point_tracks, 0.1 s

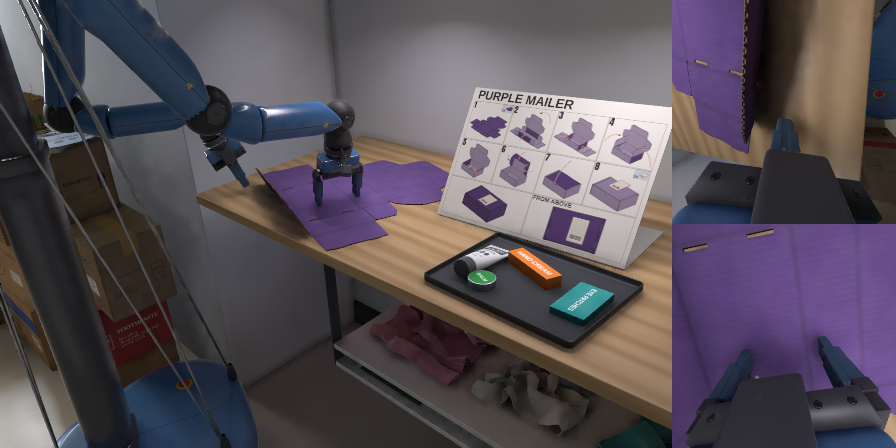R 4 -73 1425, -1 77 63, 92 -24 31, 93. L -251 -116 1534, 43 75 50, -82 56 -12, 0. Base. Camera 559, -9 -90 -43
0: (337.2, 153.8, 1.349)
1: (315.8, 199.1, 1.408)
2: (356.8, 189.2, 1.443)
10: (219.4, 144.4, 1.473)
11: (239.9, 182.4, 1.533)
12: (246.1, 178.4, 1.535)
base: (0.000, 0.000, 0.000)

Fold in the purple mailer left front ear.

0: (336.7, 158.9, 1.353)
1: (315.3, 203.9, 1.412)
2: (356.6, 193.8, 1.447)
10: (223.2, 146.7, 1.480)
11: (245.6, 183.1, 1.541)
12: (251.5, 178.8, 1.543)
